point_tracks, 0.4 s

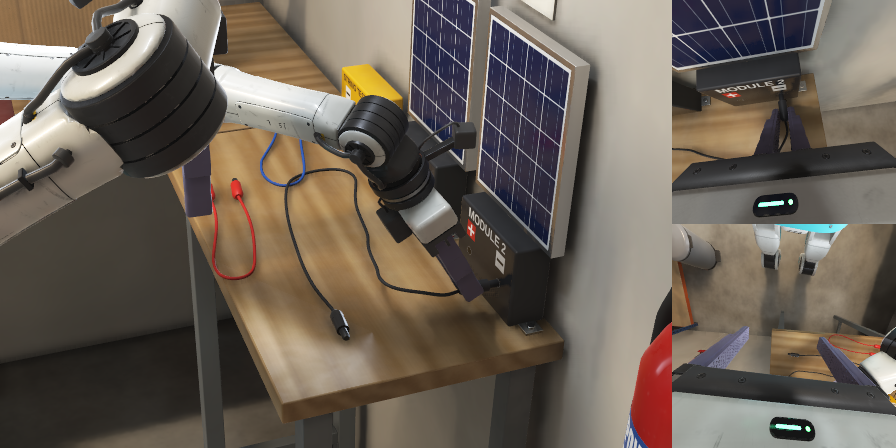R -148 -54 1034, 0 86 51, -27 -49 83, 128. L 159 72 1275, 46 67 59, 33 48 -81, 16. Camera 767, 1 -86 -51
0: (177.0, 54.3, 0.973)
1: (198.2, 204.2, 0.973)
2: (174.7, 136.9, 1.095)
10: (424.9, 216.4, 1.205)
11: (471.6, 290.0, 1.261)
12: (458.9, 274.6, 1.290)

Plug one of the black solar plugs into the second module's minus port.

0: (176.9, 54.4, 0.973)
1: (198.0, 204.3, 0.973)
2: (174.6, 137.0, 1.095)
10: (436.9, 214.8, 1.209)
11: (480.5, 284.4, 1.272)
12: (473.2, 275.5, 1.288)
